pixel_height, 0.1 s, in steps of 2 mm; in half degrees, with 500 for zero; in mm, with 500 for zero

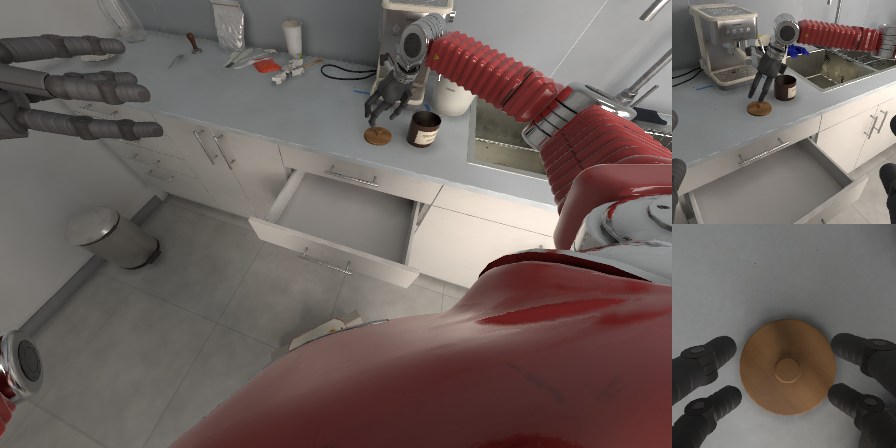R 140 413 668, -20 93 32, 85 0 52, 58, tips 18 -37 146, 18 37 147, -18 37 147, -18 -37 147. L -245 136 281, 78 27 57, 59 -2 -81, 126, tips 18 74 147, 18 -74 147, -18 -74 147, -18 74 147. Camera 1381, 0 84 54, 100 0 0

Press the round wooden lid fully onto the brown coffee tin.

R378118476500500500491t500505500i500495500m500495500r500505500 L128084622
